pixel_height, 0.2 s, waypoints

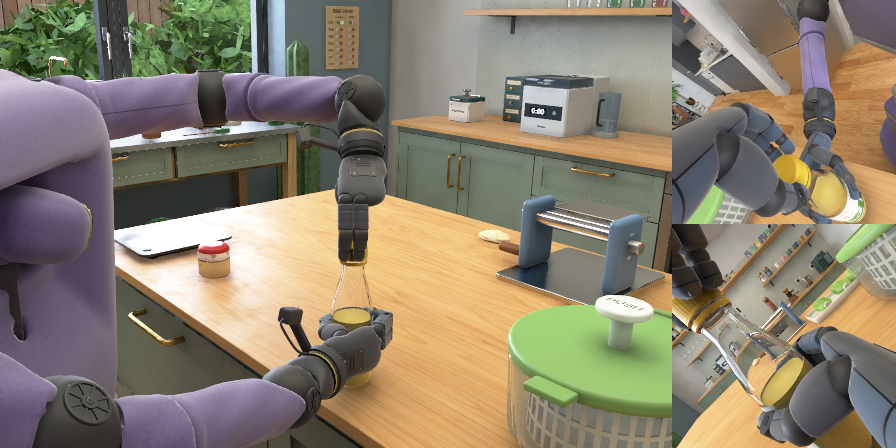R 22 398 867, -13 5 99, 99 0 13, 40, tips 17 12 105, 26 68 106, 7 68 106. L 21 281 851, -1 100 -1, -5 1 100, 32, tips 17 -15 106, 26 -63 107, 7 -63 107. Camera 480, 0 29 96, 100 -1 0

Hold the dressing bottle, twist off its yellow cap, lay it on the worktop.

R349319083500500500485t502532491i500476492m500487497 L349243199500509499486t499502500i500506500m500499499
